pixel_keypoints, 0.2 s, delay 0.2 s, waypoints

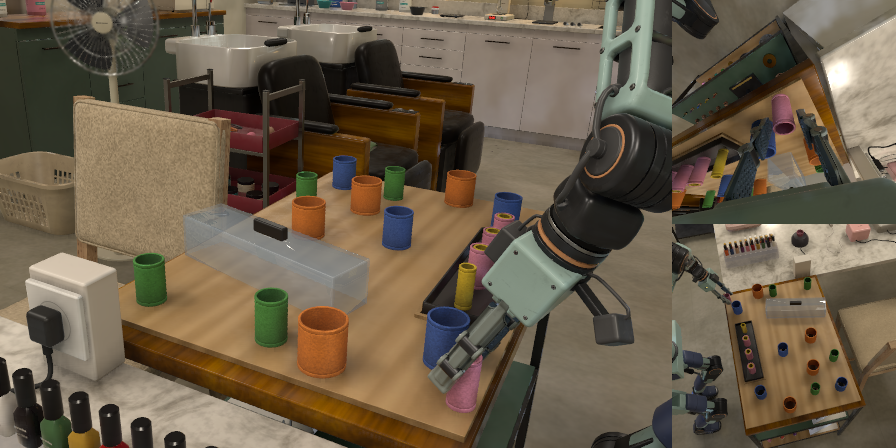R 134 146 675, -38 69 62, -67 26 -70, 46. Base. Camera 443, 4 -93 -37

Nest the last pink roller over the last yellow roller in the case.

R686602503628701479618712527 B500500500
